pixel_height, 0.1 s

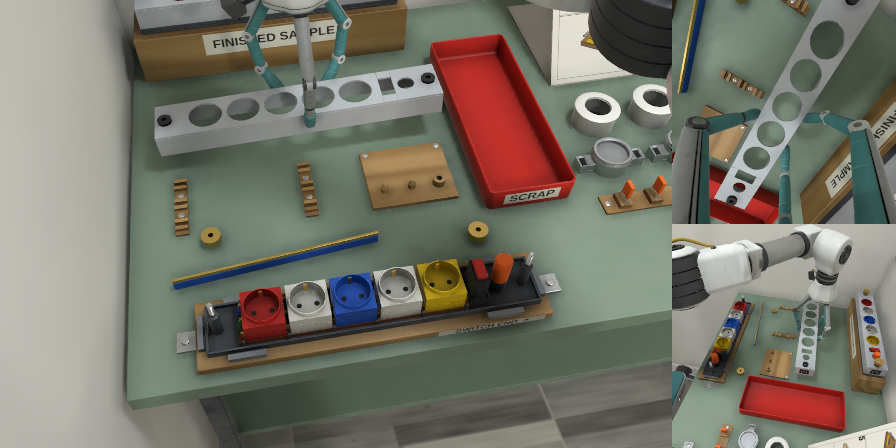R -52 575 634, 1 100 -1, -17 1 99, 65, tips 0 -46 199, 29 20 199, -29 20 199. Camera 645, -2 80 59, 100 2 0

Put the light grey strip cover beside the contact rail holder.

R305108040501500500485t500516497i500489499m500489499
